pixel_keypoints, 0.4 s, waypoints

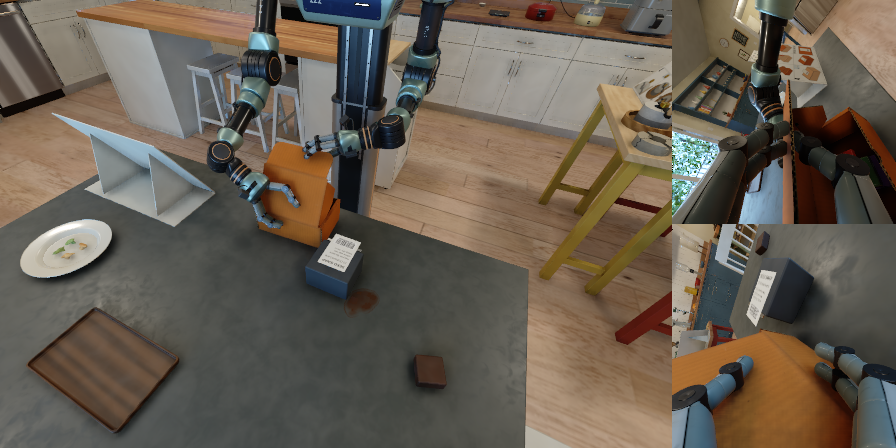R -142 -30 895, 74 65 16, -66 66 35, 65, tips 0 -41 145, 12 40 146, -12 40 147. L -77 -199 876, -97 20 14, 20 26 94, 0, tips 0 13 145, 12 -1 146, -12 -2 145. Base. Camera 1469, 3 -72 -69

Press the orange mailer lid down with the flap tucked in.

R417441502460467500440499504t500500500i500500500m500500500 L513380508473398509471390501t500478489i500519489m500518489 B500500500
